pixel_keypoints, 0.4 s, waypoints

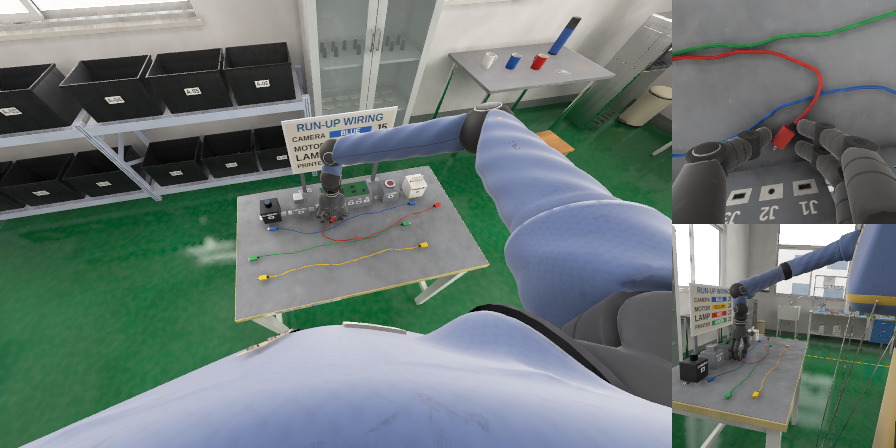R -16 -25 1031, 0 54 84, -100 -2 2, 31, tips 0 -27 177, 15 26 178, -15 26 178. Camera 883, 0 -53 -85

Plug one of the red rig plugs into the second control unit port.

R495466503500490503492490503t500504500i500495500m500496500
